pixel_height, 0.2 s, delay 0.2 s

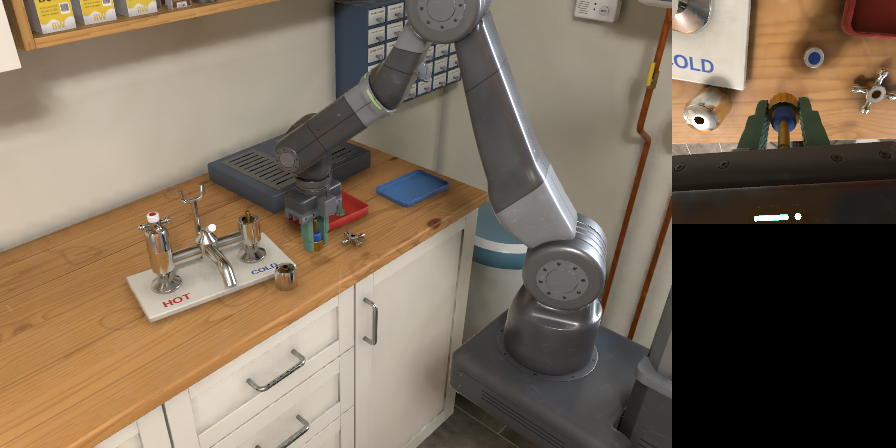R -52 656 1011, 0 100 0, 67 0 74, 29. Camera 708, -1 52 85, 100 2 0

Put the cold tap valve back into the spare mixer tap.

R292215111500464500471
